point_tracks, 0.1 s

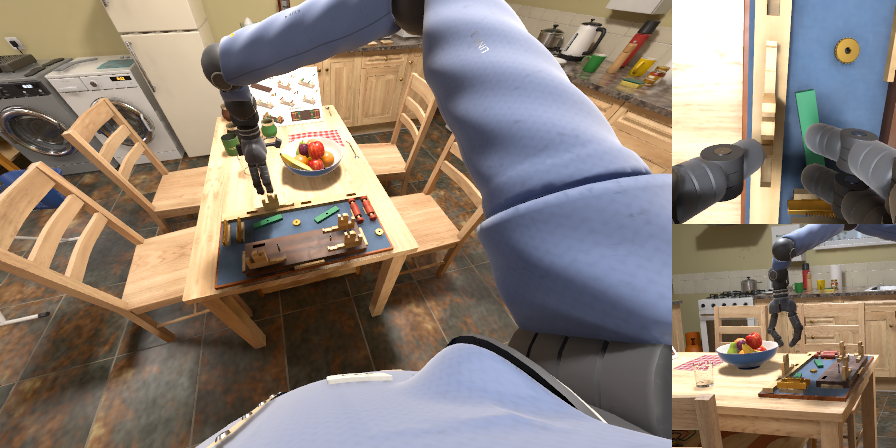R -247 -137 784, 2 69 72, 25 70 -67, 26, tips 0 -25 177, 15 23 178, -15 23 178. Base. Camera 670, 0 -65 -76
0: (254.8, 152.4, 0.697)
1: (264.1, 180.1, 0.799)
2: (264.5, 187.7, 0.769)
3: (0.000, -0.025, 0.177)
4: (0.015, 0.023, 0.178)
5: (-0.015, 0.023, 0.178)
base: (0.000, 0.000, 0.000)

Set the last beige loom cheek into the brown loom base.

0: (257.6, 158.0, 0.724)
1: (266.3, 183.7, 0.827)
2: (266.9, 191.5, 0.796)
4: (0.015, 0.024, 0.178)
5: (-0.015, 0.024, 0.178)
